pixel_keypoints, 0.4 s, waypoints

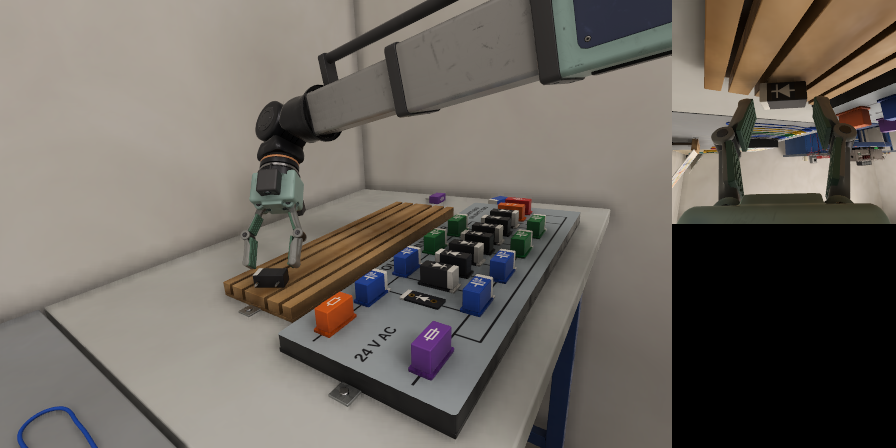R -95 52 552, -2 94 -34, 98 -5 -20, 57. Base. Camera 256, -9 -95 -30

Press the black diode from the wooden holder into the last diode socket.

R446447525411549501461548504 B500500500
